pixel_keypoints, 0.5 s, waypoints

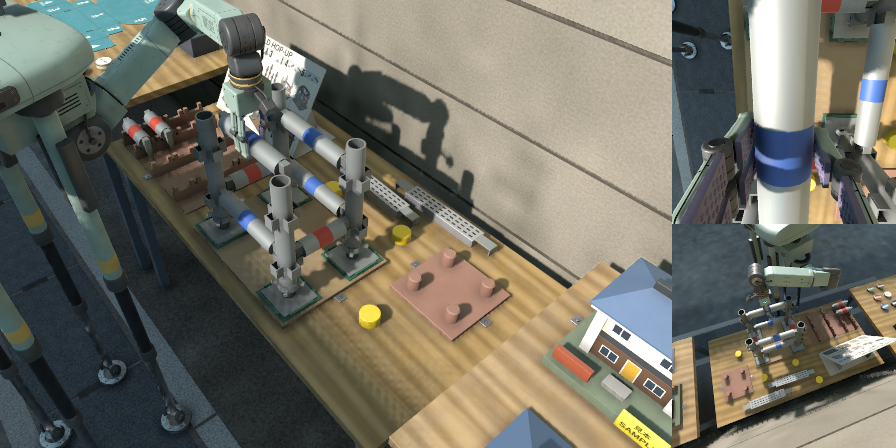R -179 -177 1220, -2 71 71, 77 -44 46, 41. Base. Camera 1770, 0 -72 -69

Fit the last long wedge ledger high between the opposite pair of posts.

R401316495396394498416381494 B500500500
